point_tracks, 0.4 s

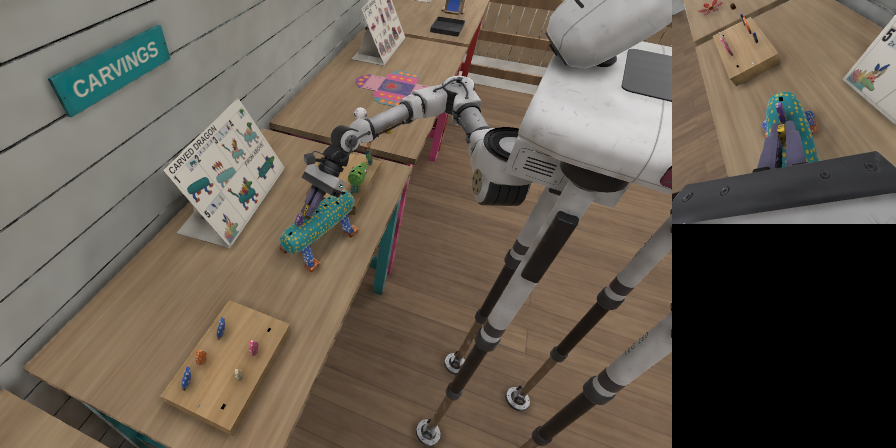R -79 -37 1104, -47 87 15, -75 -48 45, 7. Base. Camera 933, 2 -69 -72
0: (326.8, 171.8, 1.086)
1: (310.3, 212.1, 1.098)
2: (303.4, 207.6, 1.110)
base: (0.000, 0.000, 0.000)

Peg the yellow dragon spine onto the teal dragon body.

0: (326.8, 172.5, 1.087)
1: (309.5, 212.2, 1.101)
2: (304.3, 208.8, 1.110)
